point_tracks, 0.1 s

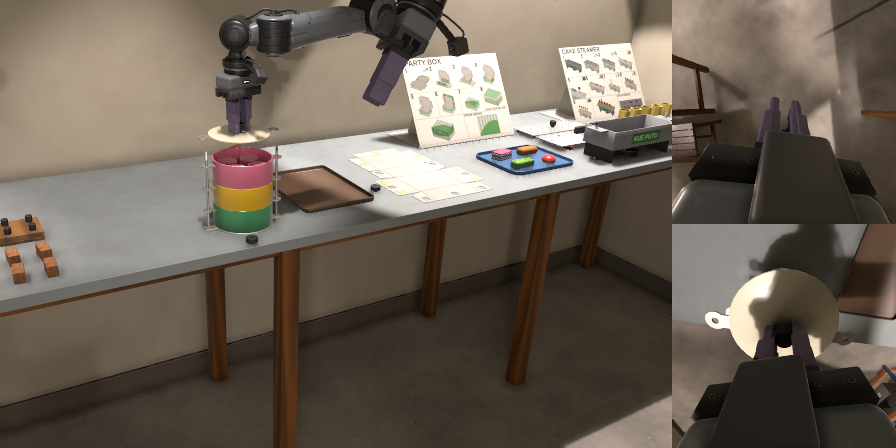R -221 -222 1551, -4 91 41, 64 -29 71, 23. L 60 -191 1002, -45 89 -2, -24 -10 97, 14. Base. Camera 1469, 4 -91 -41
0: (237.4, 73.2, 1.502)
1: (231.4, 127.5, 1.535)
2: (245.2, 124.0, 1.566)
10: (411.5, 21.6, 1.004)
11: (372.1, 94.7, 1.019)
12: (378.9, 92.7, 0.985)
base: (0.000, 0.000, 0.000)

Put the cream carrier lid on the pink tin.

0: (239.7, 79.9, 1.495)
1: (237.6, 133.5, 1.536)
2: (244.2, 131.8, 1.550)
10: (411.5, 21.5, 1.004)
11: (372.0, 94.7, 1.018)
12: (378.9, 92.6, 0.985)
